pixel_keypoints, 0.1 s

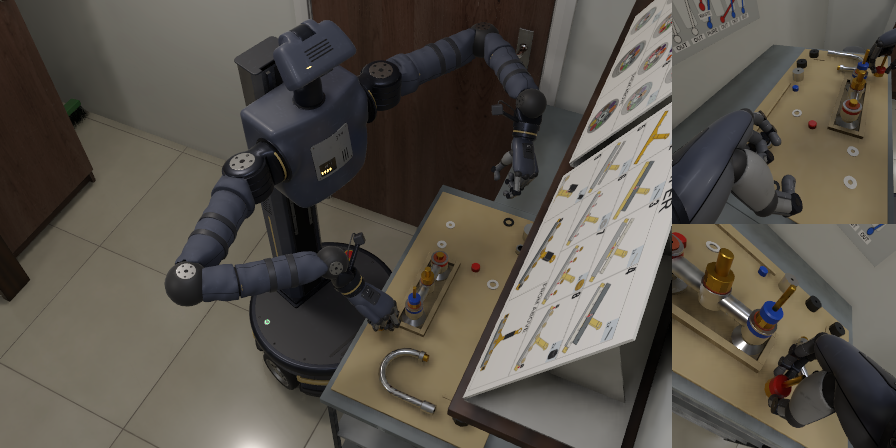R 104 227 1746, 7 62 78, 90 30 -32, 22, tips 15 28 124, 24 64 125, 6 65 125, -10 40 58, -22 41 53. L 410 -89 1864, -42 67 61, -26 -74 62, 25, tips 16 -19 106, 16 -75 108, 6 -43 74, -10 -40 66, -21 -39 59. Base. Camera 1556, -7 -63 -77

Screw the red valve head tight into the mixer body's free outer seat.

R545577480540618480551622483t502513497i499494498m500494498r500501499l500501498 L688394500657434501666456499t500500500i500500500m500500499r500500499l500500500
